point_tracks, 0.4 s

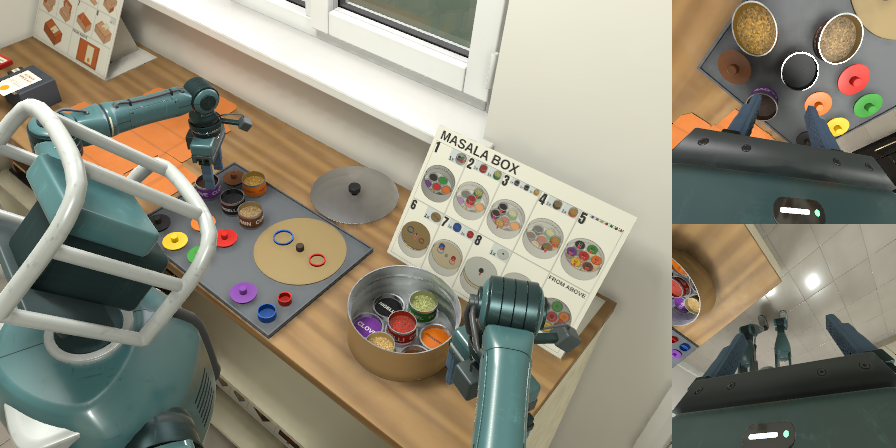R 184 239 830, 0 73 69, 43 62 -65, 110. L -278 -113 1484, 1 73 69, -12 68 -72, 62. Base. Camera 1035, 0 -73 -69
0: (495.3, 355.5, 0.748)
1: (451.4, 371.4, 0.873)
2: (510.5, 453.9, 0.788)
10: (205.7, 130.0, 1.402)
11: (208.7, 184.9, 1.455)
12: (217.6, 162.5, 1.513)
base: (0.000, 0.000, 0.000)

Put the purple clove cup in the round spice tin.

10: (195.5, 126.9, 1.441)
11: (197.0, 180.2, 1.494)
12: (209.2, 158.8, 1.552)
